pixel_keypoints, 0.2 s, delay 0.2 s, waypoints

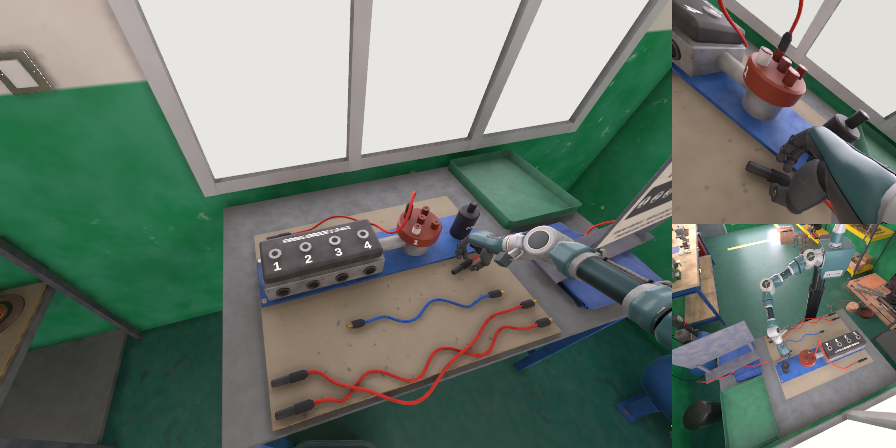R 380 106 763, -10 66 74, -41 -71 58, 25, tips 15 24 124, 24 68 125, 6 60 123, -10 40 66, -22 39 60. Base. Camera 681, 0 -67 -74

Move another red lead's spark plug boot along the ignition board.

R638523499626570502613548507t500499500i500501500m500510502l500500500 B500500501
